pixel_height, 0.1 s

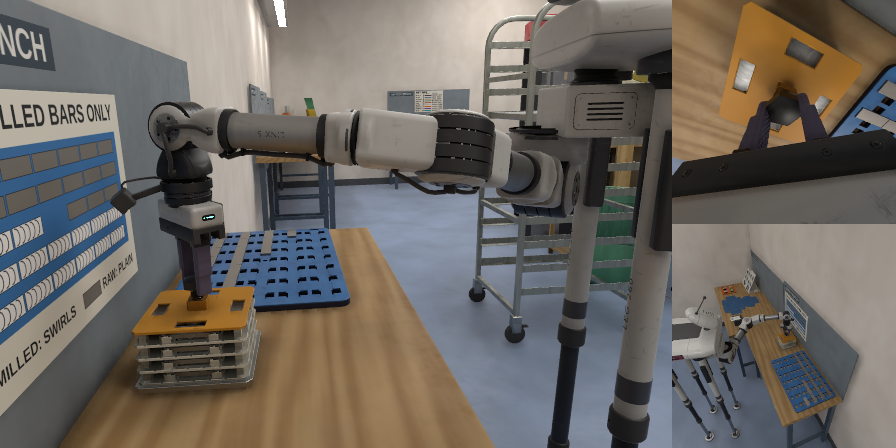R -210 248 666, 0 100 0, -67 0 74, 33. Base. Camera 377, -1 24 97, 100 3 0

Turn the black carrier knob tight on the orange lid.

R196281129500556501491 B500500500
